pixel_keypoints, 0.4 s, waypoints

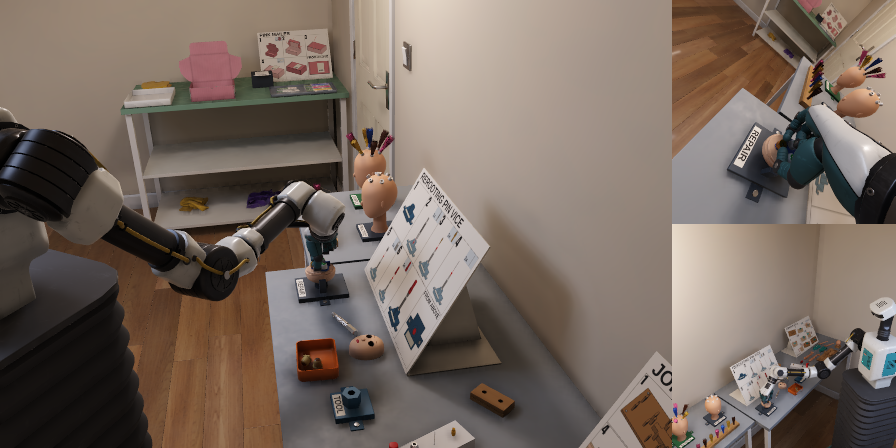R -47 100 1468, 4 88 48, -16 -47 87, 4, tips 18 34 105, 18 60 107, 6 44 69, -10 41 62, -21 40 56. Base. Camera 778, -4 -90 -42

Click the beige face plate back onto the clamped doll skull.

R476495501480567499478557503t500497501i499503500m500499502r500500501l500500500 B500500500
